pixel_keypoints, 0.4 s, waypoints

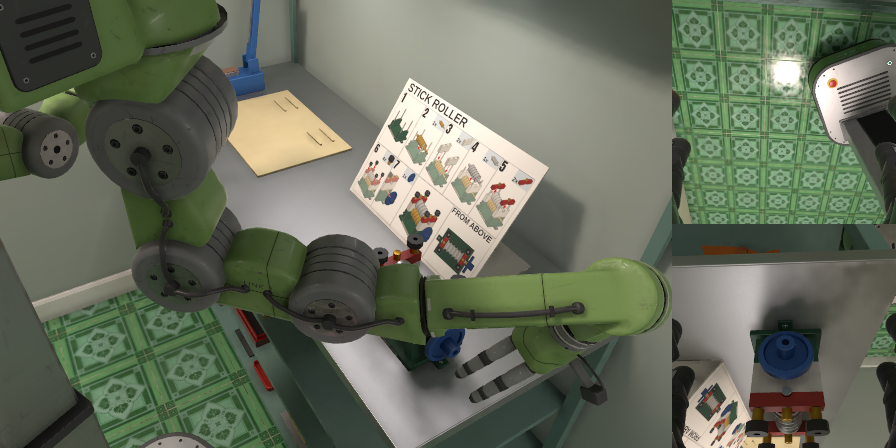R 250 198 799, -21 48 85, -87 31 -39, 126, tips 18 -73 147, 18 73 147, -18 74 147, -18 -73 147. L -347 -178 1158, -2 77 63, 54 54 -65, 126, tips 18 74 147, 18 -74 147, -18 -74 147, -18 74 147. Base. Camera 809, 2 -77 -63

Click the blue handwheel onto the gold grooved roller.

R722651483715669482639732480t500499500i500501499m500501500r500499499 L323291499346396499322349500 B500500500
